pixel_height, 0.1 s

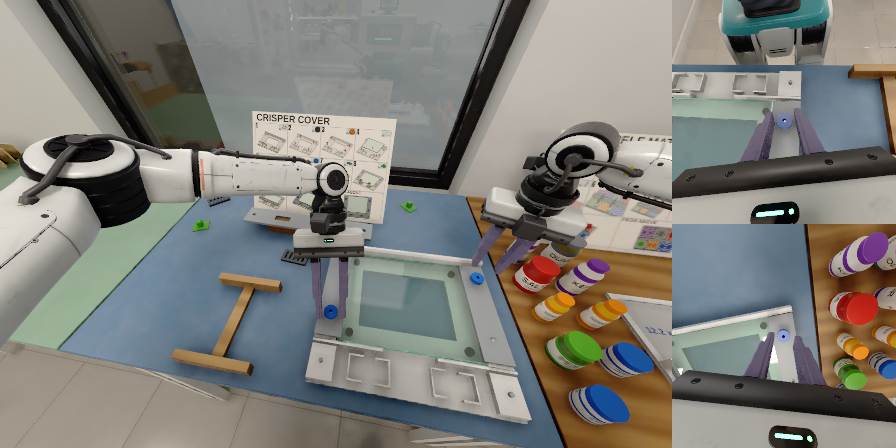R 329 401 283, 0 100 0, 88 0 -48, 34. L -10 445 197, 2 82 -57, -100 0 -3, 34. Base. Camera 497, 0 71 71, 100 0 0

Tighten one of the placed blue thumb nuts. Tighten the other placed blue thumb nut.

R487262095500491500506 L330309054504494501506 B500500500
